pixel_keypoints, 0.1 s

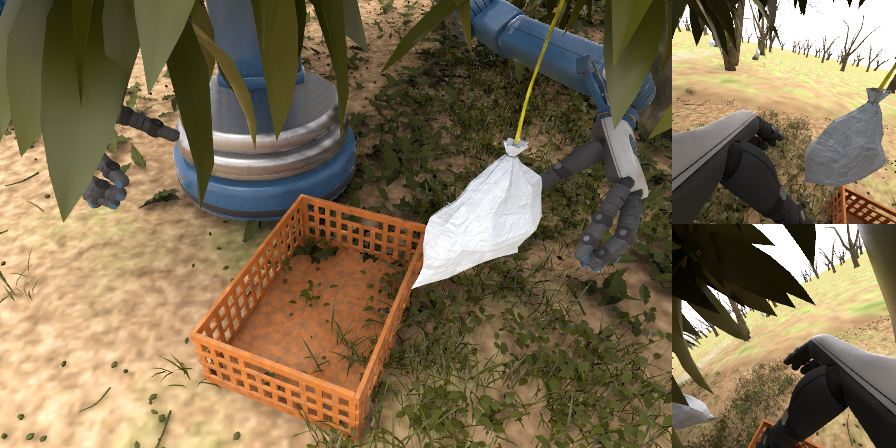R -306 -109 752, 86 48 14, -20 59 -78, 136, tips 21 -15 175, 30 148 177, 6 149 178, -18 150 173, -40 147 146. L 357 -5 771, -66 69 29, -30 -60 74, 136, tips 21 16 175, 30 -149 177, 6 -149 178, -18 -150 173, -40 -147 146. Camera 956, -1 -76 -64

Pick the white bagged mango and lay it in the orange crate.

R239340501333365500282435500 L775421482685457490742547491t500500500i500500500m500500500
